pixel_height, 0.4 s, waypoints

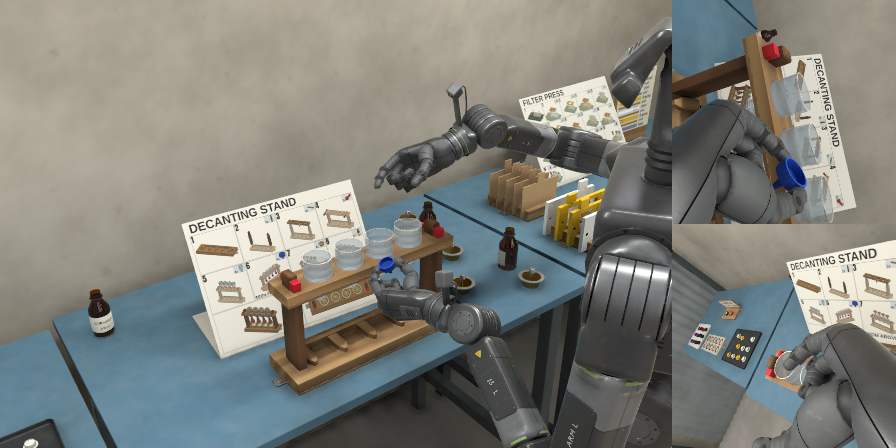R 94 520 1188, -48 27 -83, -79 27 55, 47, tips 15 4 125, 15 89 125, 6 44 74, -10 41 66, -22 39 60. L 70 663 1112, -15 -17 97, 94 -32 9, 14, tips 16 -27 124, 15 -67 125, 6 -45 63, -10 -43 56, -22 -42 51. Base. Camera 910, -2 45 89, 100 4 0

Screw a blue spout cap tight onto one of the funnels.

R390189369540493483499t500501500i500500501m500500500r500500500l500500500 L387299162481476503487t502481494i503519494m500500500r500500500l500500500 B500500500
